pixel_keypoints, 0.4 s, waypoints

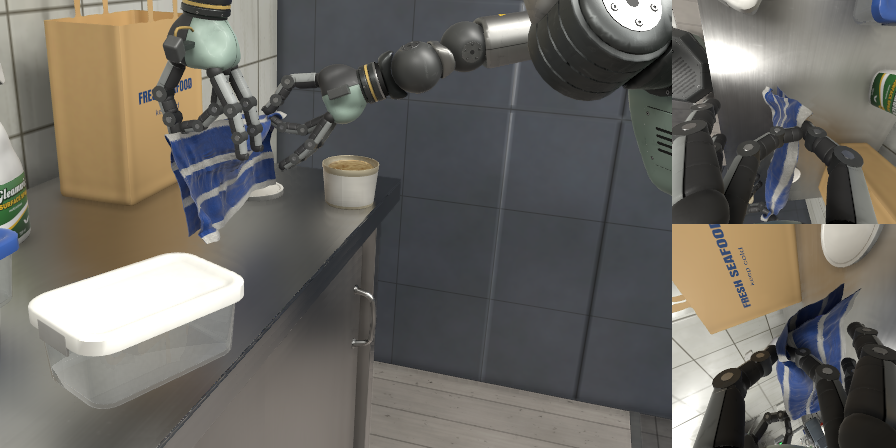R -95 -170 1190, -93 29 22, 31 94 10, 0, tips 0 -13 145, 23 77 145, 0 3 146, -23 78 145. L -182 -120 969, -16 91 37, -94 -26 23, 0, tips 0 26 148, 23 -78 145, 0 13 136, -23 -78 145. Camera 423, 3 -94 -35

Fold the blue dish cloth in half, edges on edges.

R517327505448369509453386508t500528484i500500500m500463472r500499500 L382273510370407509387413507t500458478i500500500m500523482r500500500
